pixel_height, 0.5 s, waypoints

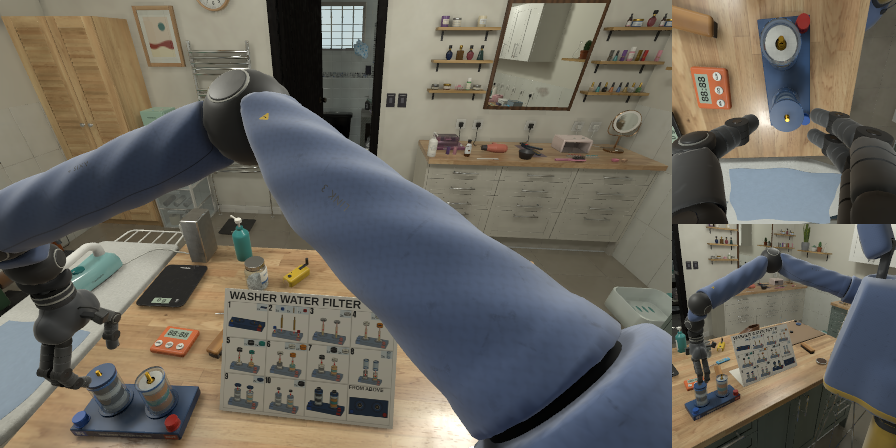R -523 593 420, -1 100 0, -17 0 -98, 66, tips 0 -45 177, 15 43 178, -15 44 178. Base. Camera 780, 0 51 86, 100 0 0

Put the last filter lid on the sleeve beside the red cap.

R164287307500499500501t500500500i500501500m500501500 B500500500
